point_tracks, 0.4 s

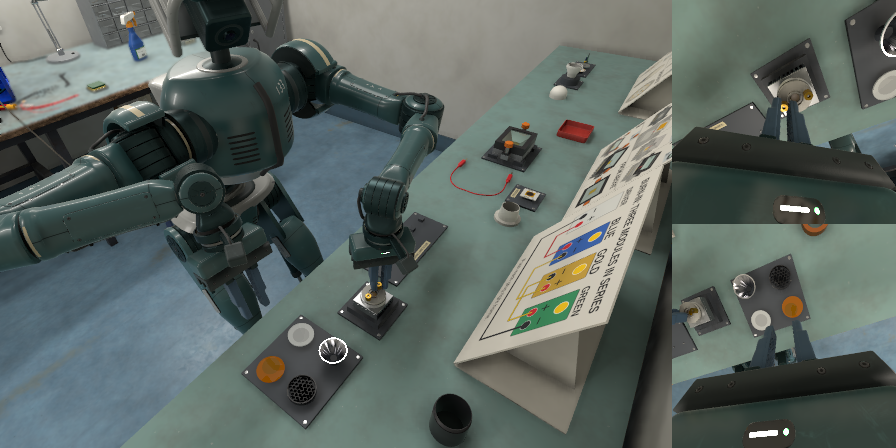R -132 129 638, 27 86 44, -71 48 -51, 24. L 84 115 776, 3 75 66, -98 13 -11, 10. Base. Camera 671, -3 -75 -66
0: (223.6, 240.7, 0.585)
1: (263.9, 295.3, 0.649)
2: (241.4, 311.4, 0.626)
10: (381.1, 236.9, 0.697)
11: (370.6, 282.7, 0.774)
12: (385.5, 280.3, 0.777)
base: (0.000, 0.000, 0.000)

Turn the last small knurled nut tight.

0: (223.7, 240.8, 0.585)
1: (264.0, 295.3, 0.649)
2: (241.5, 311.4, 0.626)
10: (381.5, 237.5, 0.697)
11: (372.9, 278.4, 0.783)
12: (384.1, 285.3, 0.770)
